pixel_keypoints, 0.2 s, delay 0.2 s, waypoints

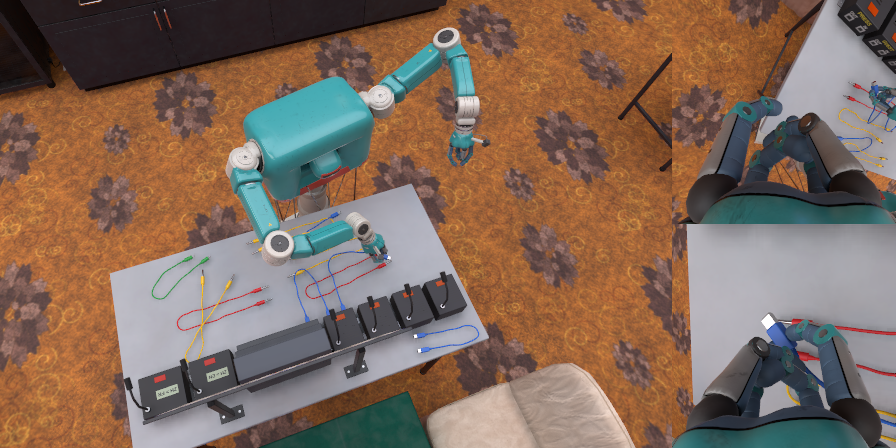R 173 118 1717, 47 54 70, -82 -1 57, 0, tips 0 16 96, 12 0 121, 0 -16 72, -12 0 122. L 443 -221 1667, 4 79 61, 10 61 -79, 0, tips 0 -16 97, 12 0 123, 0 16 73, -12 0 123. Base. Camera 1659, 1 -47 -88

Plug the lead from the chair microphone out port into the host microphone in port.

R517525490529564478524559485t500507488i487500493m500499505r513500493 L625362500622411497620404503t500492487i500500500m500501505r500500500 B500500500
